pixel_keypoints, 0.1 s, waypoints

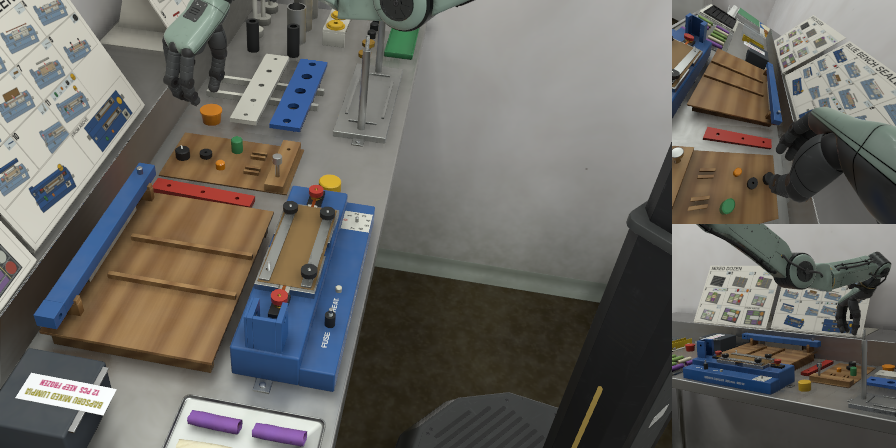R -245 -247 1351, -4 76 64, -65 47 -59, 35, tips 19 29 149, 31 83 150, 8 83 150, -14 48 80. Base. Camera 855, 4 -76 -65

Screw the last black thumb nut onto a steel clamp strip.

R356200504372283506349302502t499499500i500500500m500501500r500500499 B500500500
